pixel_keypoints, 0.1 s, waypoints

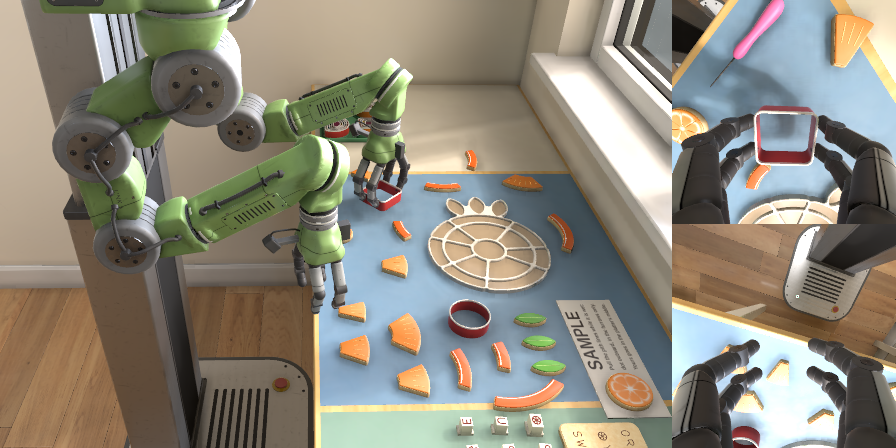R -29 114 1114, -1 80 60, -35 -56 75, 53, tips 18 -34 146, 18 35 146, -18 35 146, -18 -35 147. L 97 -72 1414, -2 80 60, 67 -43 60, 64, tips 19 42 147, 18 -38 146, -18 -39 146, -18 41 147. Base. Camera 825, 2 -80 -60

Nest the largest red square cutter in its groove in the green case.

R482516500490621499475577502t500501500i500500500m500499500r500500500 L553366494559430491539449497t500493499i500513498m500513498r500482497 B500500500
